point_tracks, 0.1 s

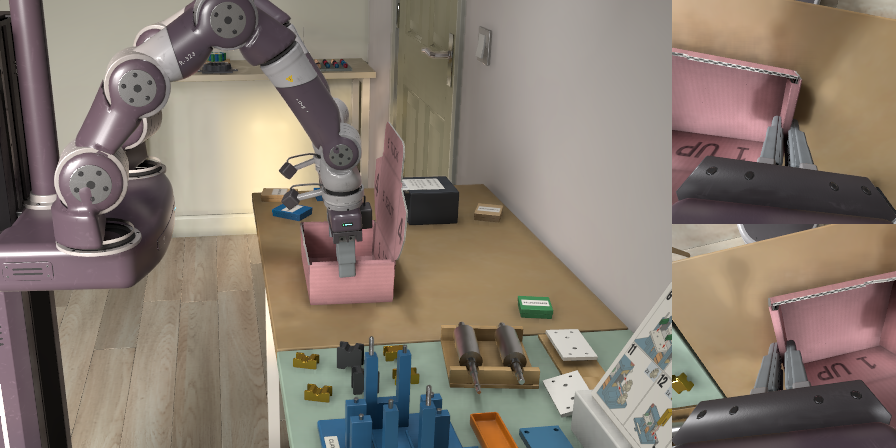R 18 74 1474, 5 89 46, -11 -45 88, 10. L 0 9 1673, 5 93 36, -10 -35 93, 10. Base. Camera 646, 1 -94 -34
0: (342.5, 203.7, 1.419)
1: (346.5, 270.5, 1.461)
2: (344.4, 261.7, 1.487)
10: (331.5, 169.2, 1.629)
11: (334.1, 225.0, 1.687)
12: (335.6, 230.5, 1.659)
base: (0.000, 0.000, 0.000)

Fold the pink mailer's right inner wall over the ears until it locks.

0: (342.2, 201.2, 1.434)
1: (347.1, 269.6, 1.464)
2: (345.6, 264.0, 1.487)
10: (331.4, 171.8, 1.630)
11: (334.1, 227.6, 1.686)
12: (335.5, 232.9, 1.659)
